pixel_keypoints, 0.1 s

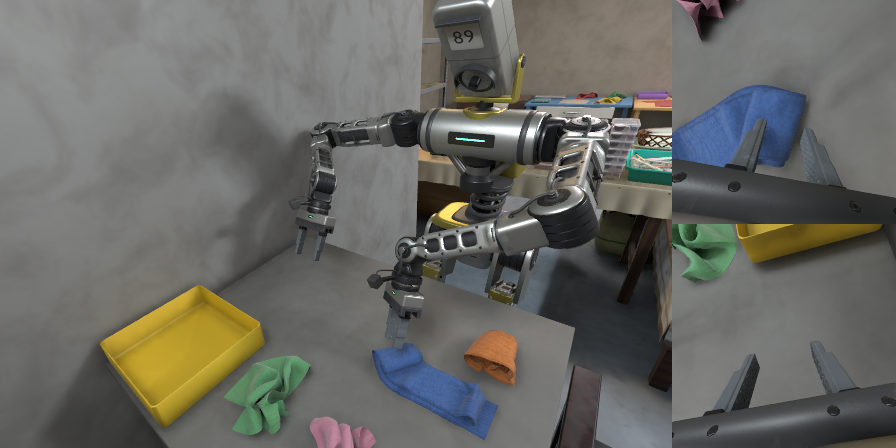R -83 85 952, -24 97 6, -78 -23 59, 60. L 134 264 756, -19 98 9, -20 -13 97, 40. Base. Camera 637, -8 -89 -45

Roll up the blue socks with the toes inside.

R480482500 L566602510552667507560685507 B500500500
